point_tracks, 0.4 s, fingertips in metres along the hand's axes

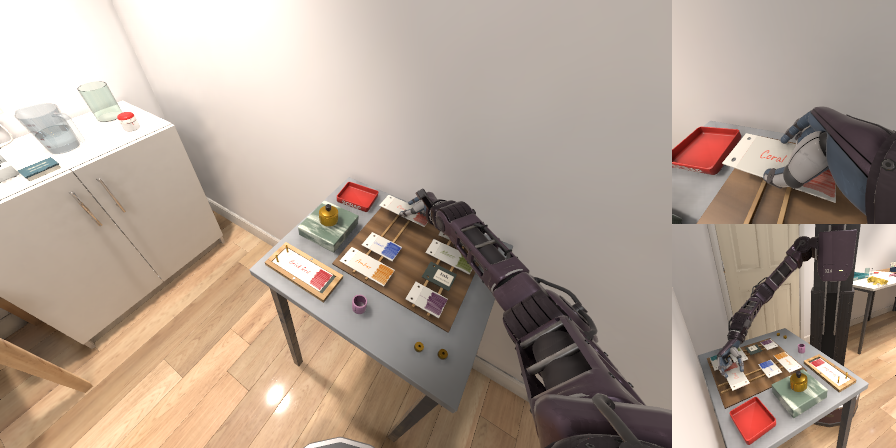R 203 -47 800, -58 18 80, 58 -59 56, 27, tips 13 11 105, 13 64 105, 5 37 53, -8 34 49, -18 34 44. Base. Head -10 47. Camera 1388, 0 -69 -73
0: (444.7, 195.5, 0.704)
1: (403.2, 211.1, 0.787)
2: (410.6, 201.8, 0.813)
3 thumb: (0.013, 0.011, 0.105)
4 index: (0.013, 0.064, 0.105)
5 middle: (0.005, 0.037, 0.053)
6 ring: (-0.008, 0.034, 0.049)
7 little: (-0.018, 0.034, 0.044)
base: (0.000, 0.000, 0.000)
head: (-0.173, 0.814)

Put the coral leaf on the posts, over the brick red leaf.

0: (430.1, 214.8, 0.650)
1: (388.3, 227.7, 0.736)
2: (394.0, 220.5, 0.754)
3 thumb: (0.013, 0.021, 0.103)
4 index: (0.014, 0.055, 0.104)
5 middle: (0.005, 0.038, 0.053)
6 ring: (-0.008, 0.036, 0.048)
